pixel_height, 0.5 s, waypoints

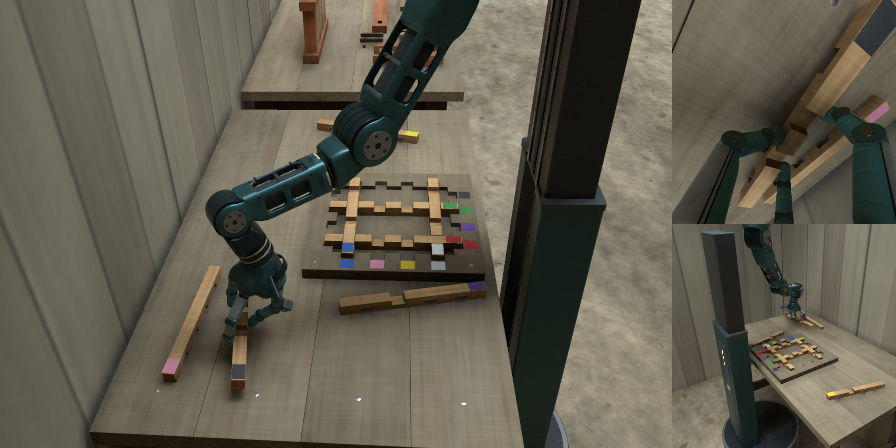R -197 865 877, -29 96 -2, -95 -29 -8, 63, tips 0 -8 150, 48 28 155, -48 28 156. Base. Camera 890, -2 60 80, 100 4 0

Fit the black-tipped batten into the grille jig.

R237268077498479516485t500507497i494497500m506497500 B500500500
